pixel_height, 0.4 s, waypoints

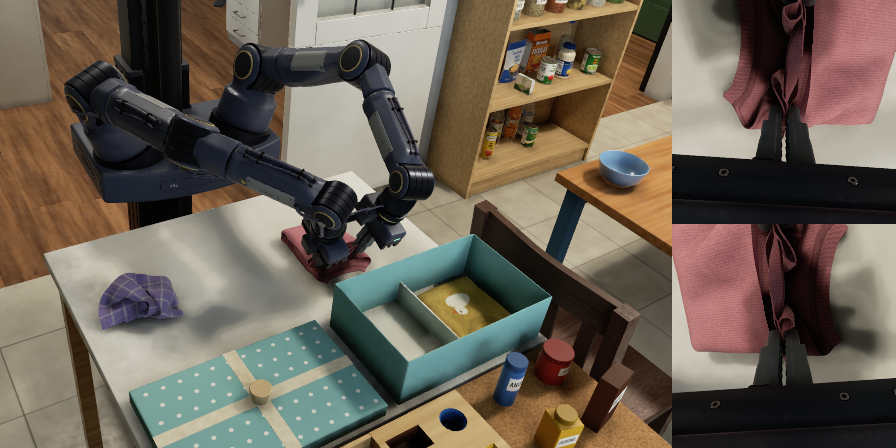R 56 908 1133, -5 90 43, 51 39 -77, 3. L 142 909 1189, -34 91 24, -51 -39 76, 3. Base. Camera 945, 6 58 81, 99 -10 0

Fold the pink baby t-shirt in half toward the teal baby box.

R321258043494500496525 L361245043493500495528 B500500500
